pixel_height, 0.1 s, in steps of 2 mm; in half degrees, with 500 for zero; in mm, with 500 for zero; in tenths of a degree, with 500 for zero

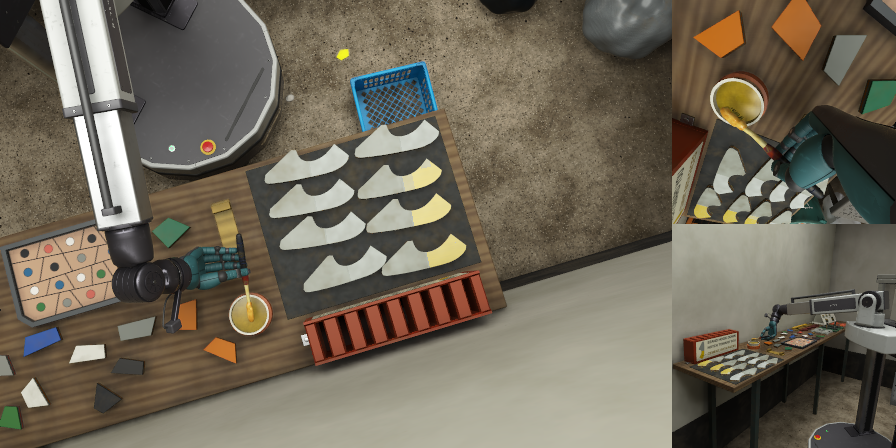R -192 1249 16, 93 34 11, -35 93 12, 6, tips 15 37 122, 20 58 122, 4 56 123, -13 53 119, -28 55 107. Base. Camera 2144, 0 100 9, 100 0 0

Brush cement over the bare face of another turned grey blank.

R256255452499499500494t500515494i500492498m500496498r501497499l500500500 B500500500
